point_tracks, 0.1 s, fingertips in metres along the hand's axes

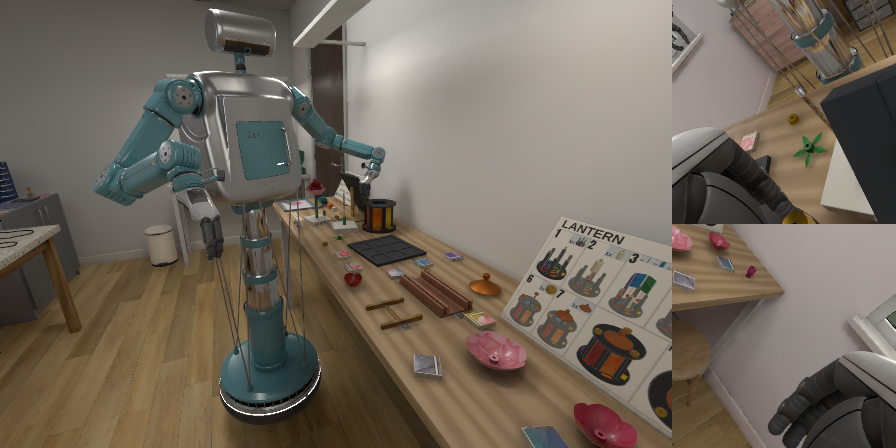R -275 56 683, 3 95 31, 58 24 -78, 30, tips 15 25 124, 21 69 125, 4 70 126. L 144 -124 1503, 2 95 30, 54 -27 80, 8, tips 18 -30 124, 15 -62 125, 6 -45 63. Base. Camera 499, -3 -95 -31
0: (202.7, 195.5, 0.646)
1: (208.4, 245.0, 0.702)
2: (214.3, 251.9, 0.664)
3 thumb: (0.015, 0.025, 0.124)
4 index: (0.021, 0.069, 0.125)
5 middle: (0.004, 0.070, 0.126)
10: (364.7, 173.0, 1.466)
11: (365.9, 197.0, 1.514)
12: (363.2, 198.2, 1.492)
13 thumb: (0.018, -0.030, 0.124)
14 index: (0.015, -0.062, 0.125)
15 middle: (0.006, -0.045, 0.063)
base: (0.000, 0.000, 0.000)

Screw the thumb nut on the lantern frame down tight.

0: (202.7, 195.5, 0.646)
1: (208.4, 245.0, 0.702)
2: (214.4, 251.9, 0.663)
3 thumb: (0.015, 0.024, 0.124)
10: (364.7, 173.0, 1.466)
11: (365.5, 197.2, 1.510)
12: (363.6, 198.0, 1.495)
13 thumb: (0.014, -0.052, 0.116)
14 index: (0.019, -0.038, 0.115)
